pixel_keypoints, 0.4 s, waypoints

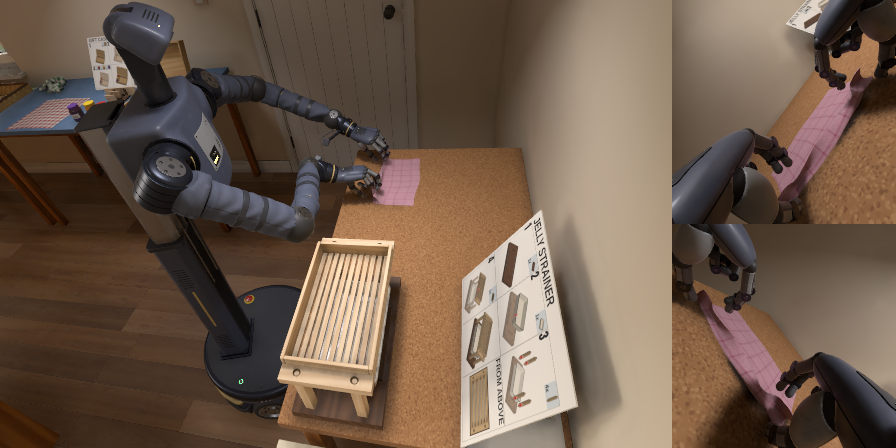R 115 -114 1385, 60 65 46, 80 -55 -25, 38, tips 15 20 125, 24 74 126, 6 73 125, -10 40 66, -21 40 59. L 161 -246 1509, 60 65 46, -59 -2 80, 37, tips 15 -21 124, 24 -73 125, 6 -73 125, -10 -40 66, -22 -40 59. Base. Camera 917, -16 -71 -68

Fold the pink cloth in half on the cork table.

R519404482528450489541440494t500500500i500500500m500500500l500499501 L531354487537394495551395493t500501501i500500500m500499500r500500499l501501501 B500500500
